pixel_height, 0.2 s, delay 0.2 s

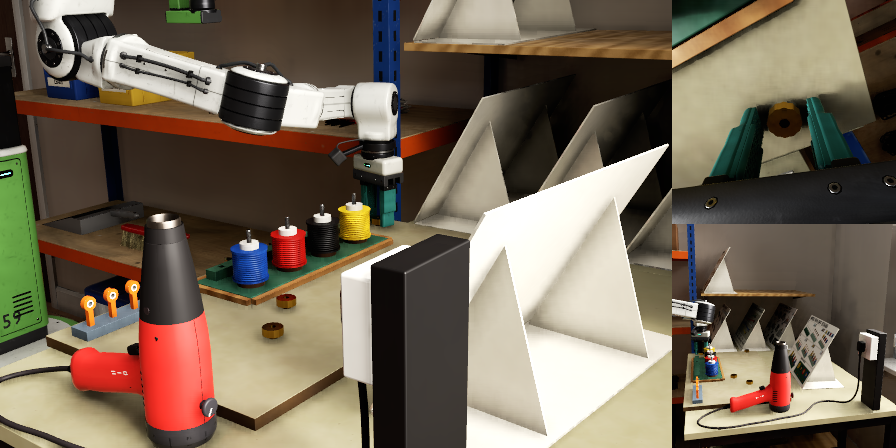R 70 452 1589, 0 100 0, -60 0 80, 42. Base. Camera 484, -1 28 96, 100 3 0

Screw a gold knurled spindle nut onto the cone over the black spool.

R378217031500500500458 B500500500
